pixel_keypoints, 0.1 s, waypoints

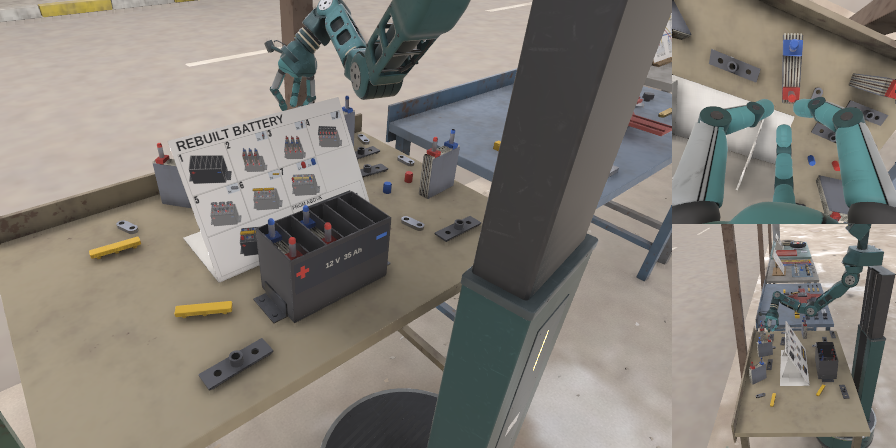R -111 -304 1205, -19 74 65, 88 -16 44, 26, tips 0 -22 152, 18 10 152, -18 10 152. Base. Camera 664, 1 -82 -57

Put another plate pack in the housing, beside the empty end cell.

R464259515452326516465325513i500500500m500500500 B501500500
